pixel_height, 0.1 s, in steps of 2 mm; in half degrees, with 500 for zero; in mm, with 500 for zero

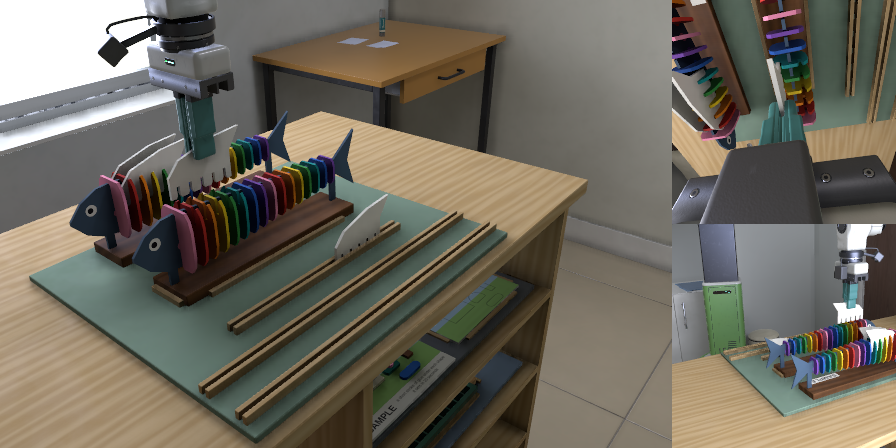R -171 278 721, 0 100 0, 76 0 -65, 4. Camera 1259, -1 48 88, 100 2 0

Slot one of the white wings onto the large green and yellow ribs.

R201154485500500500496
